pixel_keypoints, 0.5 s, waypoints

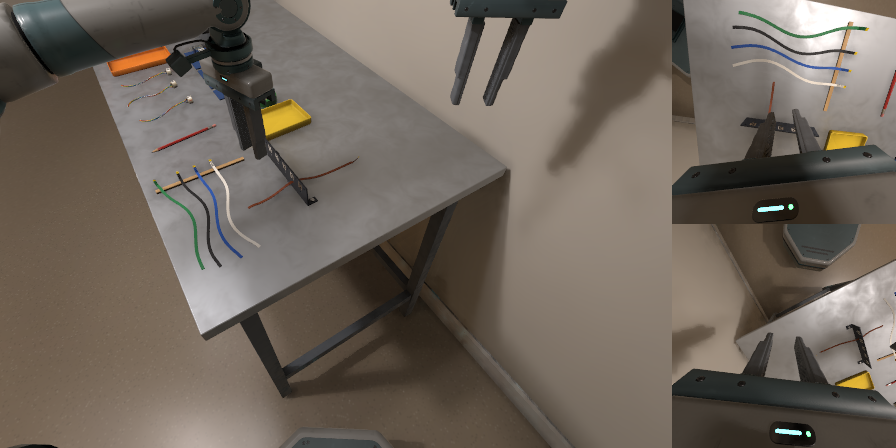R 215 -202 532, 0 62 79, -100 -3 2, 40. L -165 -152 673, -1 62 78, -77 -50 39, 32. Camera 554, 0 -62 -79

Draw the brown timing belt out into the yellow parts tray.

R665179501654307500616305500 L463322574461387569473407562
